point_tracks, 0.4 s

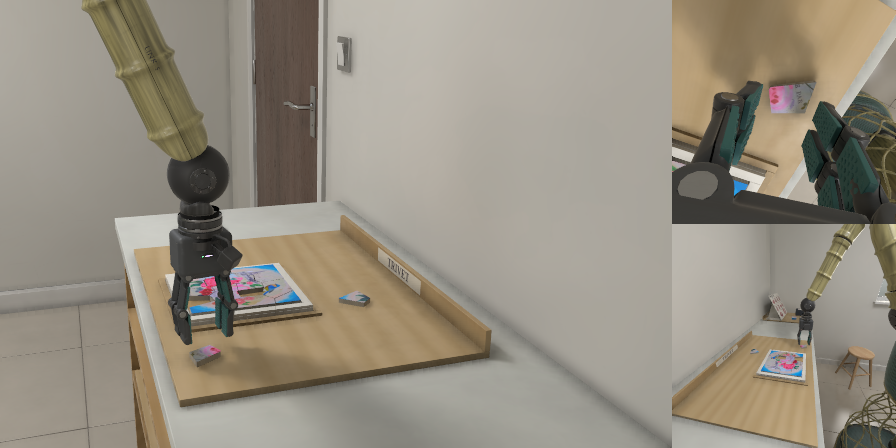R -199 150 1135, -2 95 30, -89 12 -45, 51. Camera 1342, 2 -96 -29
0: (200.1, 247.4, 1.099)
1: (225.1, 318.6, 1.151)
2: (179.8, 327.0, 1.120)

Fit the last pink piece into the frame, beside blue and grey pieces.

0: (200.6, 251.5, 1.091)
1: (226.1, 323.2, 1.141)
2: (180.5, 332.0, 1.110)
